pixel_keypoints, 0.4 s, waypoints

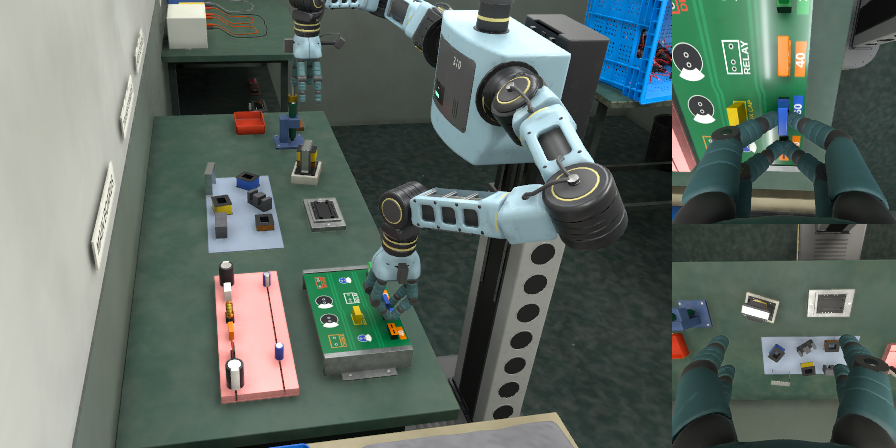R -73 -330 1582, -4 85 52, 19 52 -83, 112, tips 19 -66 131, 19 66 131, -19 66 131, -19 -66 131. L 98 155 1199, -8 85 53, 98 -3 20, 2, tips 18 8 130, 19 -10 131, -19 -6 130, -19 4 130. Base. Camera 826, 4 -85 -52

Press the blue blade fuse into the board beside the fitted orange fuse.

R470224499465284499473312499 L559552505555630504547631505t500481490i501530482m500526483r500474482 B500500500
